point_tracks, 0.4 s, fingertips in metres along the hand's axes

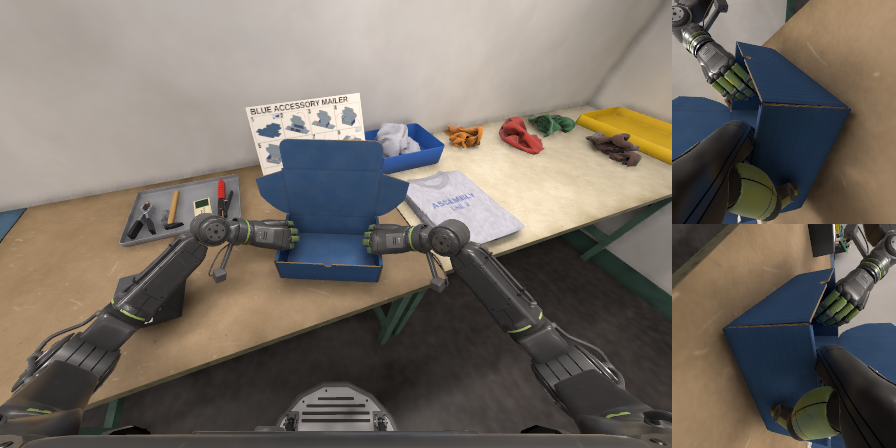R 120 59 666, -5 5 100, -100 7 -5, 4, tips 16 42 124, 22 61 125, 4 60 125, -12 58 121, -27 58 109. L -146 49 675, 11 6 99, -99 -11 12, 4, tips 15 -39 124, 20 -58 125, 4 -57 124, -12 -56 121, -28 -56 109. Base. Head 0 48. Camera 583, 0 -67 -74
0: (388.5, 245.6, 0.547)
1: (380.8, 243.2, 0.667)
2: (372.7, 243.8, 0.666)
3 thumb: (0.016, 0.042, 0.124)
4 index: (0.022, 0.061, 0.125)
5 middle: (0.004, 0.060, 0.125)
6 ring: (-0.012, 0.058, 0.121)
7 little: (-0.027, 0.058, 0.109)
10: (268.8, 240.6, 0.556)
11: (281.2, 239.4, 0.676)
12: (289.0, 240.4, 0.673)
13 thumb: (0.015, -0.039, 0.124)
14 index: (0.020, -0.058, 0.125)
15 middle: (0.004, -0.057, 0.124)
16 ring: (-0.012, -0.056, 0.121)
17 little: (-0.028, -0.056, 0.109)
base: (0.000, 0.000, 0.000)
head: (-0.002, 0.836)

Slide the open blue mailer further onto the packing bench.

0: (386.6, 244.9, 0.548)
1: (378.7, 242.8, 0.669)
2: (371.9, 243.2, 0.668)
3 thumb: (0.017, 0.067, 0.112)
4 index: (0.020, 0.046, 0.119)
5 middle: (0.004, 0.052, 0.122)
6 ring: (-0.012, 0.054, 0.120)
7 little: (-0.026, 0.056, 0.109)
10: (267.3, 240.1, 0.558)
11: (280.6, 239.1, 0.678)
12: (287.2, 239.9, 0.675)
13 thumb: (0.017, -0.064, 0.112)
14 index: (0.020, -0.043, 0.119)
15 middle: (0.005, -0.051, 0.122)
16 ring: (-0.012, -0.051, 0.119)
17 little: (-0.026, -0.054, 0.109)
